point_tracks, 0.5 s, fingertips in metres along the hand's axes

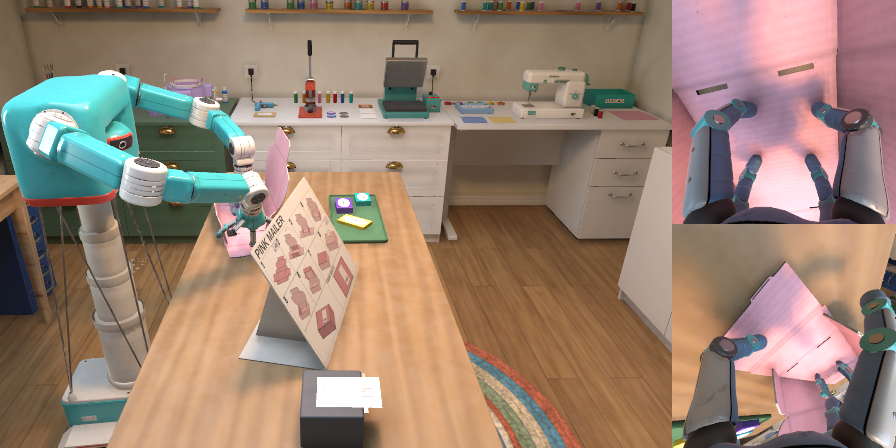R -251 29 1612, -15 57 81, -22 -82 53, 103, tips 0 -33 123, 91 0 111, 0 83 118, -94 0 109. L -304 -54 1859, -1 91 43, 67 -31 67, 80, tips 0 46 123, 46 0 123, 0 -47 123, -45 0 123. Base. Camera 773, 1 -90 -43
0: (250.5, 208.8, 1.515)
1: (252.2, 250.6, 1.579)
2: (246.6, 216.0, 1.644)
3 thumb: (0.000, -0.033, 0.123)
4 index: (0.091, 0.000, 0.111)
5 middle: (0.000, 0.083, 0.118)
6 ring: (-0.094, 0.000, 0.109)
10: (242.8, 173.6, 1.808)
11: (256.4, 202.9, 1.892)
12: (233.3, 211.5, 1.825)
13 thumb: (0.000, 0.046, 0.123)
14 index: (0.046, 0.000, 0.123)
15 middle: (0.000, -0.047, 0.123)
16 ring: (-0.045, 0.000, 0.123)
base: (0.000, 0.000, 0.000)

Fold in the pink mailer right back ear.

0: (250.2, 206.2, 1.538)
1: (251.9, 247.6, 1.602)
2: (246.3, 213.2, 1.668)
4 index: (0.098, 0.000, 0.107)
5 middle: (0.000, 0.085, 0.117)
6 ring: (-0.098, 0.000, 0.106)
10: (242.4, 177.9, 1.814)
11: (255.1, 206.8, 1.899)
12: (232.9, 215.2, 1.834)
14 index: (0.052, 0.000, 0.124)
15 middle: (0.000, -0.043, 0.123)
16 ring: (-0.053, 0.000, 0.124)
